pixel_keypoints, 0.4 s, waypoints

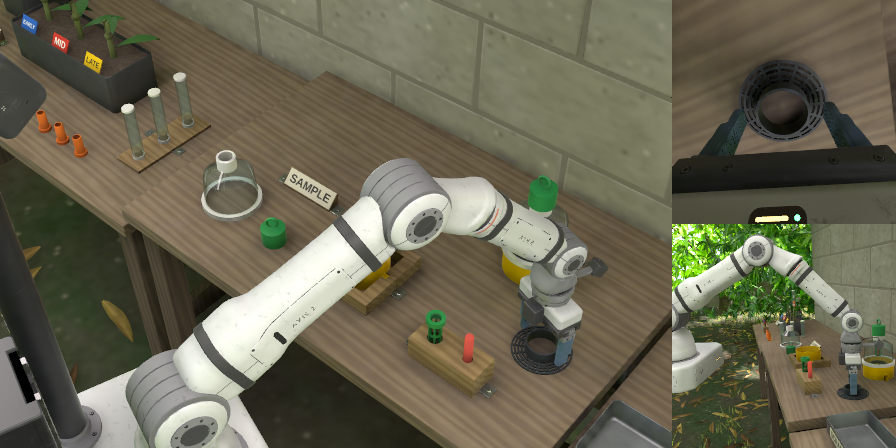R 360 200 1692, 4 71 70, 48 60 -64, 86. Camera 1371, -4 -71 -70

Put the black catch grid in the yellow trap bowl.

R712611506692657500718700512
